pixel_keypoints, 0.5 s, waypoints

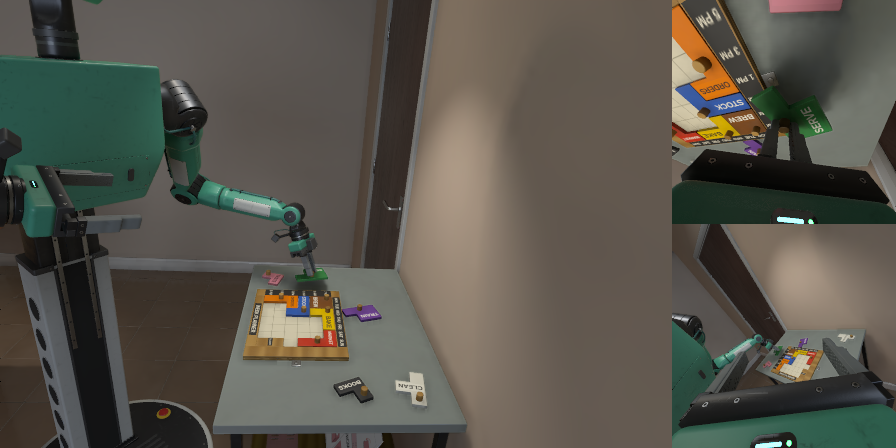R -337 -37 614, 66 -5 75, 64 57 -52, 110. L -86 163 1388, 28 94 18, 40 -29 87, 15. Base. Camera 727, 7 -93 -36

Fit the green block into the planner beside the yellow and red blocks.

R184463499267430499297498499 L464545405477588423477593430 B500500500
